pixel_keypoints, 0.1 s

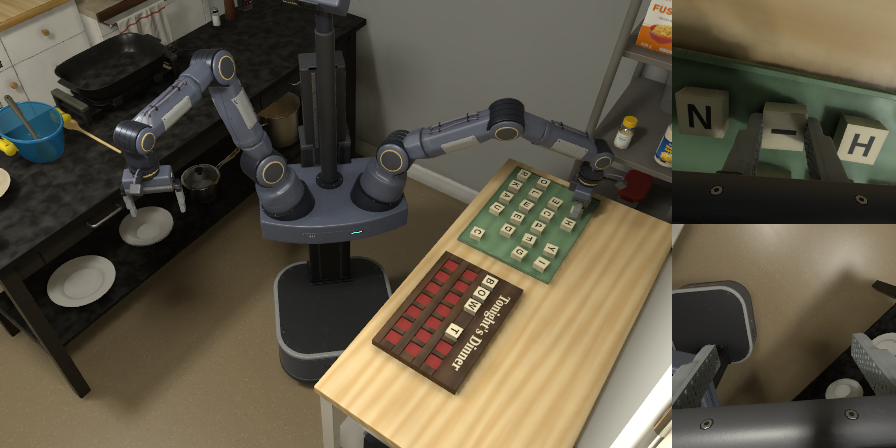R -446 -38 1490, 2 69 72, -99 10 -7, 110. L 745 -42 1839, 2 69 72, -51 63 -59, 33. Base. Camera 1338, -2 -69 -72

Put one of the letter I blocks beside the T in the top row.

R311422500 L751429494738479495742466492 B500500500
